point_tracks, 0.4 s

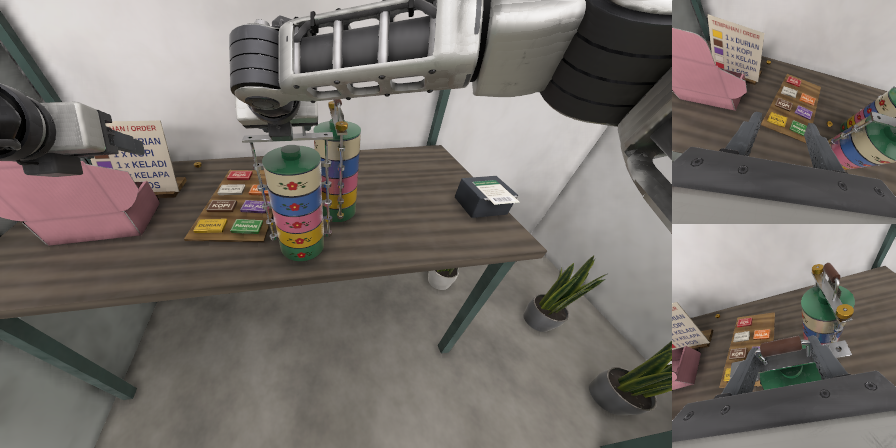R -90 -182 465, -7 -12 99, 100 -7 7, 65. L -332 -110 373, -14 -12 98, 99 -12 13, 60. Base. Head 0 42. Camera 502, 0 -74 -67
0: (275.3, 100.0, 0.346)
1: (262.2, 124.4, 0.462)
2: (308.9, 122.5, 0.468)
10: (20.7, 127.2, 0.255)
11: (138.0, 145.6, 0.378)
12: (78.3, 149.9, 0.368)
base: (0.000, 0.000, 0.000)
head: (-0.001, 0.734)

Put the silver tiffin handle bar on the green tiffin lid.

0: (275.9, 107.3, 0.353)
1: (266.0, 129.7, 0.469)
2: (306.5, 127.6, 0.474)
10: (20.3, 127.3, 0.255)
11: (137.8, 145.7, 0.378)
12: (78.1, 149.9, 0.368)
head: (-0.004, 0.734)
